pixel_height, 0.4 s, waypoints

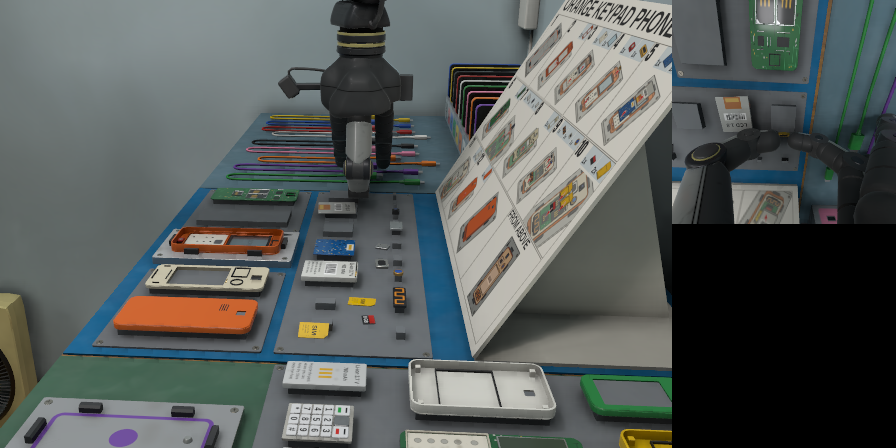R 33 280 867, 1 100 1, 7 -1 100, 8, tips 0 -17 158, 30 120 161, 0 15 160, -30 119 162. Camera 293, 0 35 94, 100 0 0

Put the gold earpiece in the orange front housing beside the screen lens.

R356189013499500500499t500500500i500500499m500499500r500503497
